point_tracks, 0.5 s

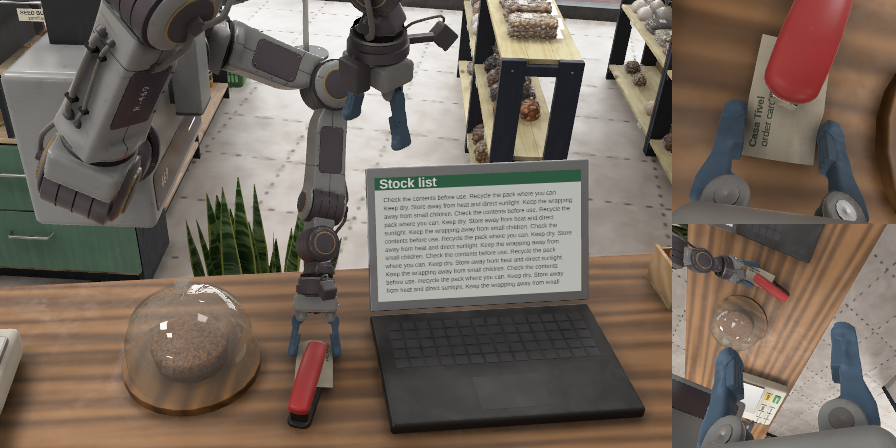R 47 -119 919, 1 77 64, 64 48 -60, 72. L -36 212 1308, -2 99 -13, -100 -2 3, 58. Base. Camera 922, 0 -83 -55
0: (377.5, 29.2, 0.842)
1: (349.6, 107.8, 0.946)
2: (401.7, 139.4, 0.892)
10: (315.6, 277.3, 1.324)
11: (290.9, 347.8, 1.309)
12: (336.9, 348.8, 1.307)
base: (0.000, 0.000, 0.000)

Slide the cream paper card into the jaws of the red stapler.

10: (316.4, 285.1, 1.311)
11: (291.3, 356.1, 1.296)
12: (337.4, 357.4, 1.294)
